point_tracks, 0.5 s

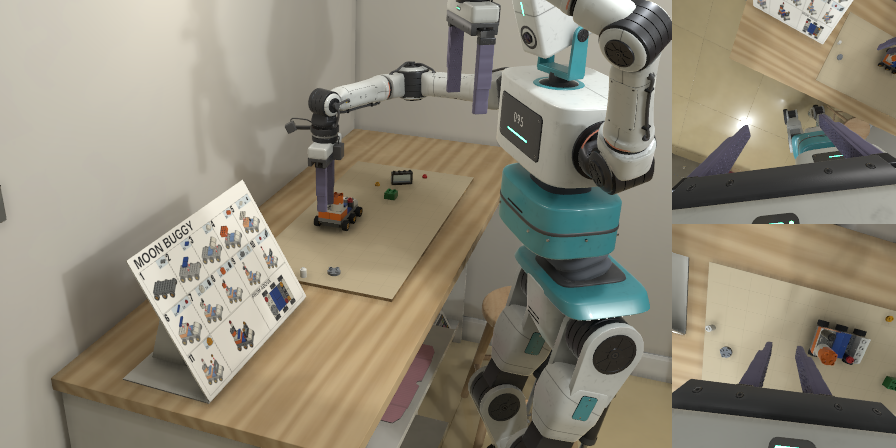R -26 -53 2026, 0 91 42, 29 -40 87, 44. L 229 -226 1424, 0 91 42, -19 -41 89, 128. Base. Camera 923, 0 -91 -42
0: (324.1, 156.6, 1.975)
1: (320.7, 206.6, 1.998)
2: (328.3, 197.0, 2.054)
10: (470.0, 25.7, 1.374)
11: (451.8, 83.7, 1.490)
12: (479.9, 106.6, 1.358)
base: (0.000, 0.000, 0.000)

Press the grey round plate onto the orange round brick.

0: (330.2, 195.8, 1.874)
1: (328.0, 248.2, 1.896)
2: (332.2, 236.6, 1.953)
10: (470.0, 25.8, 1.374)
11: (451.7, 83.8, 1.490)
12: (479.8, 106.6, 1.358)
